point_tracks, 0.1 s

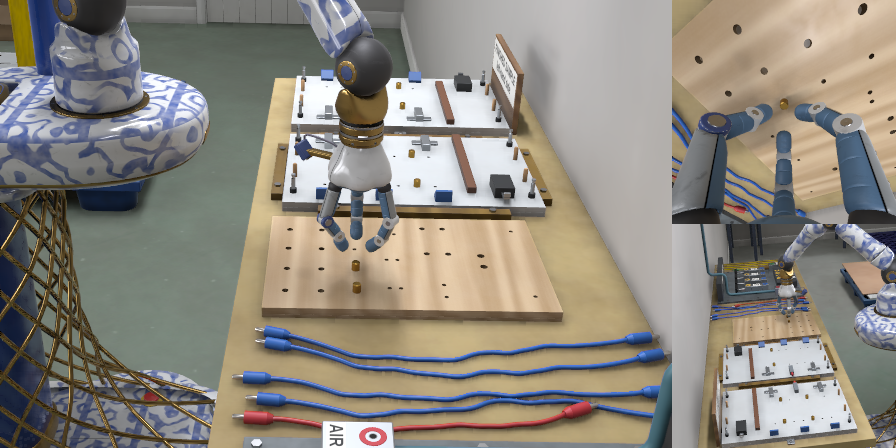R 30 19 1279, -2 88 47, 86 -22 45, 29, tips 0 -23 147, 19 11 147, -19 11 147. Base. Camera 681, 2 -88 -47
0: (359.2, 159.0, 1.222)
1: (341.4, 240.5, 1.268)
2: (370.6, 232.7, 1.290)
3: (0.000, -0.023, 0.147)
4: (0.019, 0.011, 0.147)
5: (-0.019, 0.011, 0.147)
base: (0.000, 0.000, 0.000)

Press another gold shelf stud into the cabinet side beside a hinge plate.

0: (358.6, 173.2, 1.232)
1: (343.7, 252.8, 1.280)
2: (367.5, 246.3, 1.298)
3: (0.000, -0.018, 0.147)
4: (0.014, 0.008, 0.147)
5: (-0.014, 0.008, 0.147)
